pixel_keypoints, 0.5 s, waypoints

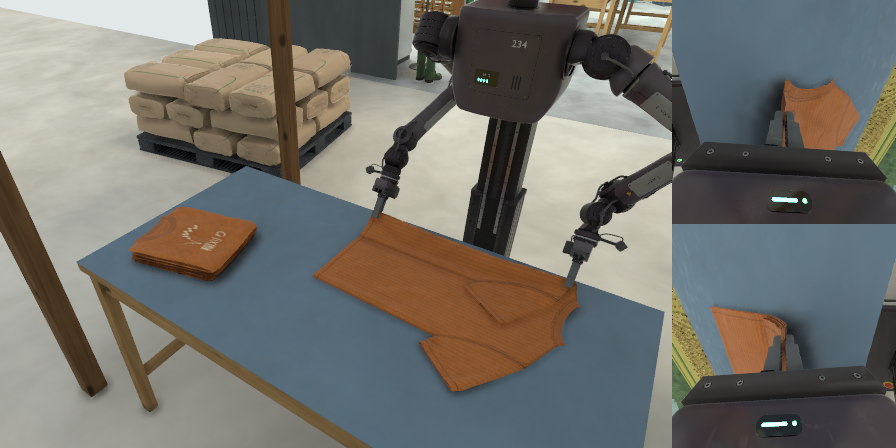R 142 -32 1636, -33 94 6, 46 11 88, 5. L 663 168 1334, -33 94 6, -47 -10 -88, 4. Base. Camera 962, -1 -82 -57

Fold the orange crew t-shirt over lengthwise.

R554439516541486512545487517 L745528522730586523730586517 B500500500
